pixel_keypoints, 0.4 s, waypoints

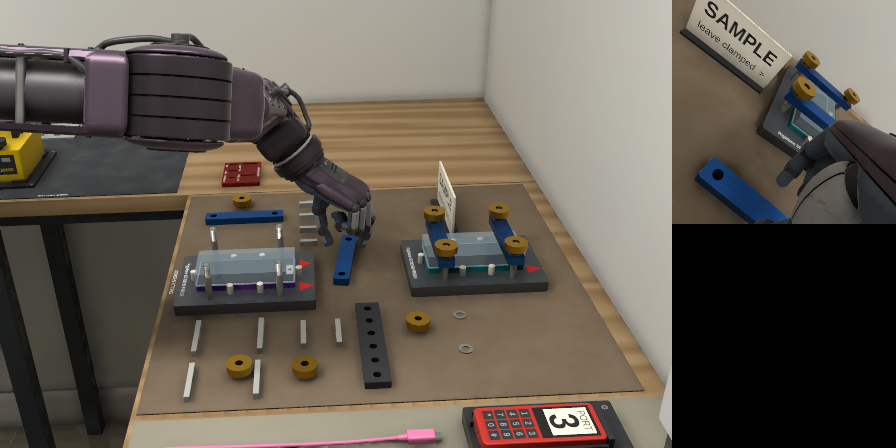R 12 19 1014, 2 88 48, 99 4 -11, 18, tips 13 18 105, 13 61 105, 5 37 62, -8 34 55, -18 33 50. Base. Camera 537, -2 -88 -48

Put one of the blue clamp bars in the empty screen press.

R507417511494540510522542510t500501500i500500500m500500500r500500500l499500500 B500500500
